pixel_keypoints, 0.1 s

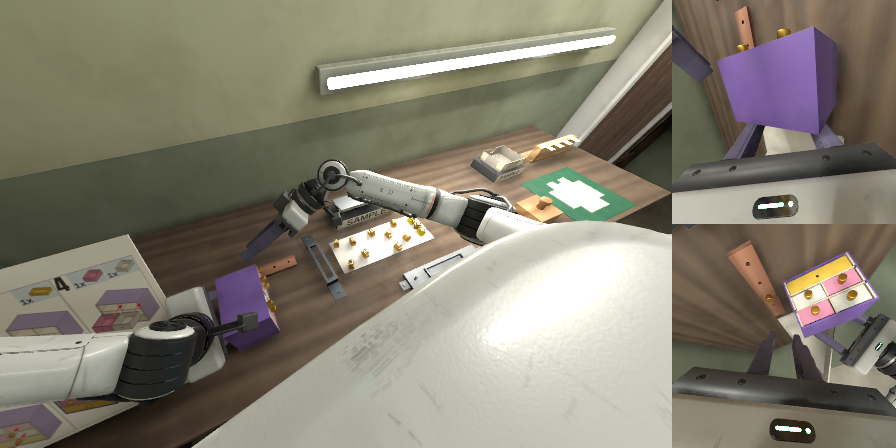R -198 61 524, -75 62 22, 8 41 -91, 32. L -251 196 495, -22 19 96, 37 93 -10, 70. Base. Camera 551, 0 -65 -76

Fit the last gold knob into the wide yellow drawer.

R453498533416533519417555535 B500500500
